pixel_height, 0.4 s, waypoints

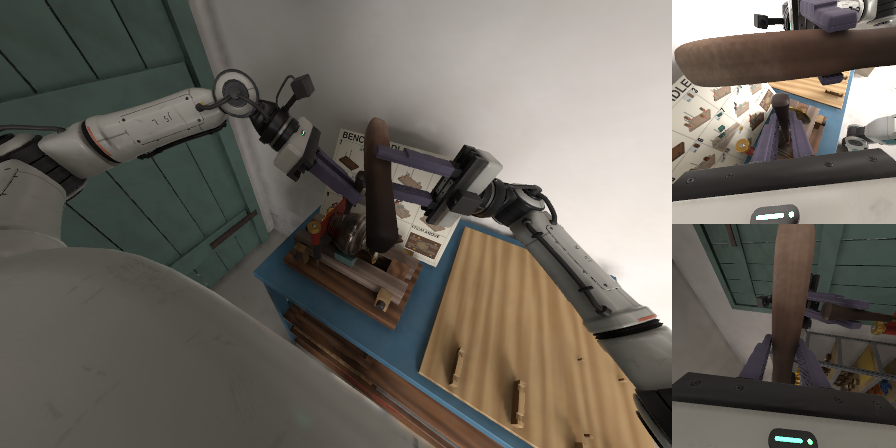R 63 198 298, -96 -27 4, -27 96 -6, 43. L 38 296 358, 73 68 -9, -5 -7 -100, 18. Base. Head 31 47. Camera 582, 0 74 68, 100 0 0

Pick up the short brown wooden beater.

R407101472490499504490 L359185295492500505482 B500500500
